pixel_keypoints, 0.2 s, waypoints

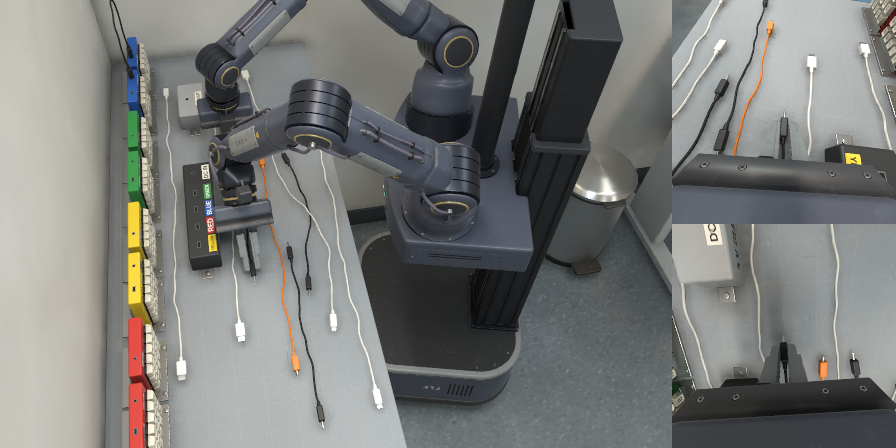R -234 -186 1511, -2 54 84, 98 -17 14, 10. L -166 78 1340, 16 98 14, -97 18 -15, 10. Base. Camera 1123, 0 -61 -79

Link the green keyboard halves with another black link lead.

R388314497390372497398370496 L404465494410556498420553497 B500500500
